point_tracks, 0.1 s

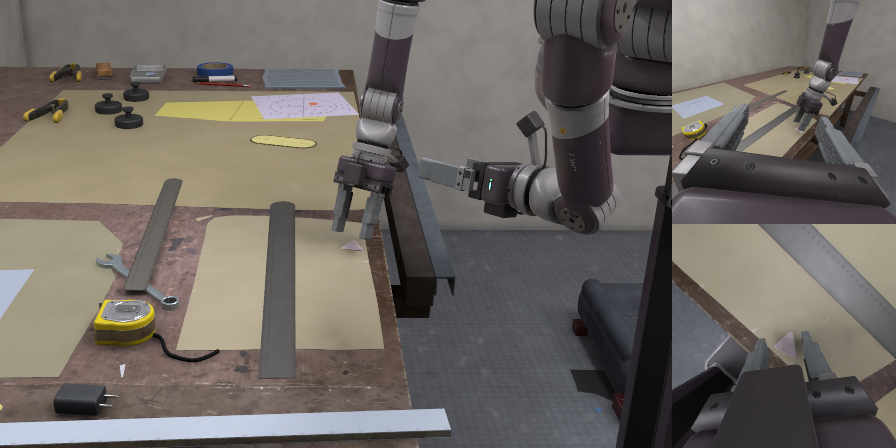R 29 9 1552, -23 97 8, -82 -24 52, 48. L 166 -79 1256, -67 -23 70, 73 -5 68, 94. Camera 658, 1 -92 -39
0: (367.0, 161.9, 1.542)
1: (367.6, 232.5, 1.534)
2: (335.7, 223.3, 1.569)
10: (518.7, 185.0, 1.172)
11: (475.1, 167.9, 1.295)
12: (424.2, 168.1, 1.218)

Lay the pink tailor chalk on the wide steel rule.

0: (367.5, 170.9, 1.546)
1: (367.8, 241.3, 1.538)
2: (336.0, 231.9, 1.574)
10: (518.9, 184.9, 1.172)
11: (475.2, 167.9, 1.295)
12: (424.4, 168.0, 1.218)
